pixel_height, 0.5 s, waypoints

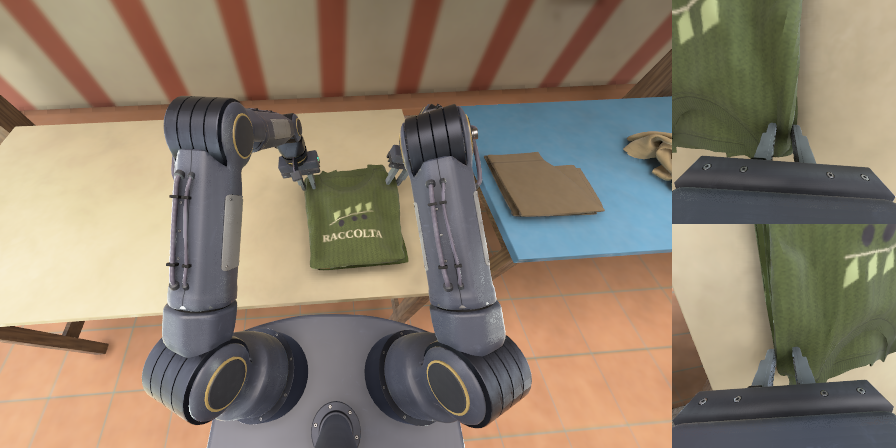R 183 655 556, -26 97 -2, -96 -26 -5, 24. L -87 664 544, 18 98 2, -98 18 -6, 22. Base. Camera 732, 0 86 52, 100 0 0

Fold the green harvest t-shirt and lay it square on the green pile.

R393180077500500500496 L307184068500500500496
